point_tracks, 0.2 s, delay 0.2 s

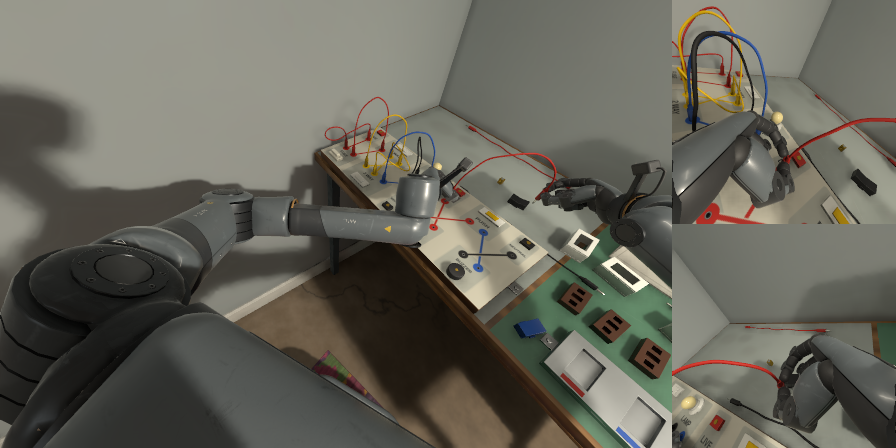R 472 -68 584, -63 -3 78, 71 -42 56, 0, tips 18 34 108, 25 55 109, 6 45 63, -14 43 56. L 290 -80 639, 80 29 52, 23 67 -71, 0, tips 18 -35 108, 25 -57 109, 6 -45 64, -14 -43 56. Base. Head 28 52. Camera 1333, 0 -62 -79
0: (619.5, 189.5, 0.491)
1: (540.0, 195.0, 0.578)
2: (542.3, 192.0, 0.590)
3: (0.018, 0.034, 0.108)
4: (0.025, 0.055, 0.109)
5: (0.006, 0.045, 0.063)
6: (-0.014, 0.043, 0.056)
10: (420.8, 172.2, 0.576)
11: (453.0, 193.2, 0.632)
12: (448.6, 188.7, 0.646)
13: (0.018, -0.035, 0.108)
14: (0.025, -0.057, 0.109)
15: (0.006, -0.045, 0.064)
16: (-0.014, -0.043, 0.056)
base: (0.000, 0.000, 0.000)
head: (0.490, 0.908)

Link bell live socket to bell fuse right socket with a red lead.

0: (619.6, 189.4, 0.490)
1: (540.0, 195.0, 0.578)
2: (542.3, 191.9, 0.589)
3: (0.019, 0.038, 0.106)
4: (0.025, 0.049, 0.105)
6: (-0.013, 0.043, 0.056)
10: (419.7, 172.4, 0.578)
11: (450.1, 194.6, 0.637)
12: (445.8, 189.9, 0.651)
13: (0.019, -0.041, 0.105)
14: (0.025, -0.051, 0.105)
16: (-0.013, -0.043, 0.056)
